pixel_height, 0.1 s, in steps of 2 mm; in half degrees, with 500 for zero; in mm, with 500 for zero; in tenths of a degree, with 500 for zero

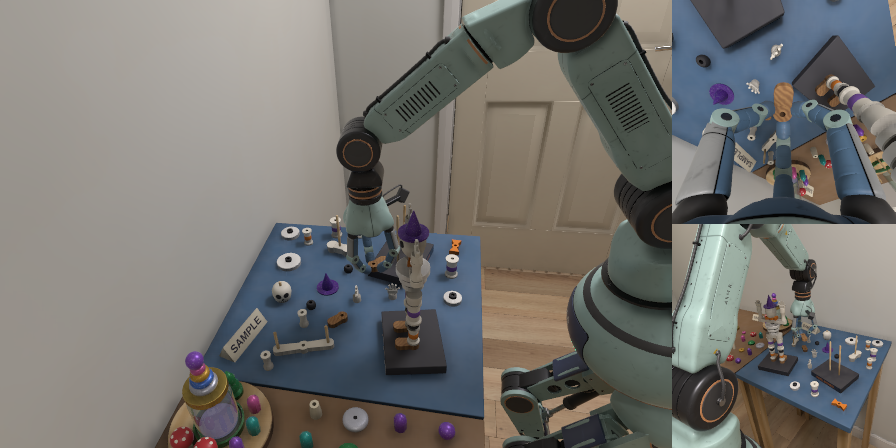R 19 616 708, 4 100 -6, 15 -7 -99, 17, tips 0 -19 147, 14 8 147, -12 6 147. Base. Camera 1549, -5 59 81, 100 8 0

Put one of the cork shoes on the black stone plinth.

R374249474500518499485t500506498i496496498m503498499 B500500500
